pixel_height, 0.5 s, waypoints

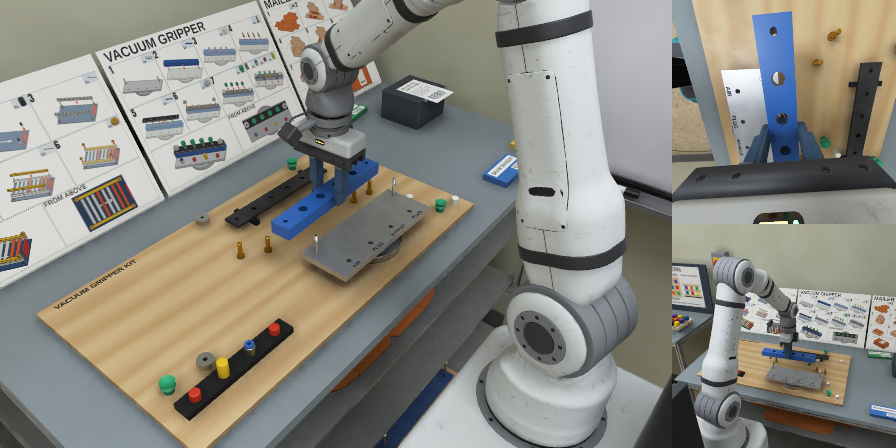R -9 561 835, -1 100 0, -80 0 59, 36. Base. Camera 680, 0 60 80, 100 -1 0

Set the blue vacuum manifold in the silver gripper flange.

R357191108501505499464 B500500500
